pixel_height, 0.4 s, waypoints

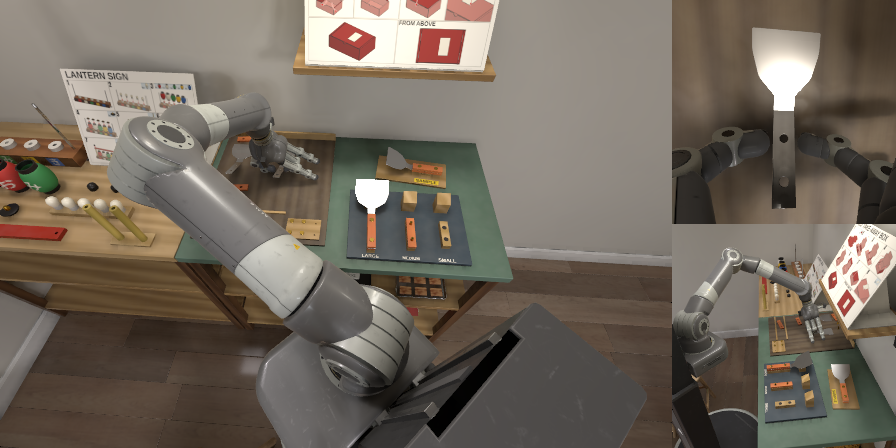R -189 748 729, 10 97 22, 99 -8 -10, 26, tips 0 -26 158, 30 123 158, 0 23 160, -30 123 158. Base. Head -40 56. Camera 771, 0 83 56, 100 0 0

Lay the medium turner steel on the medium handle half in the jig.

R274162055501500501501t500501500i500501499m500500500r500501499 B500500500
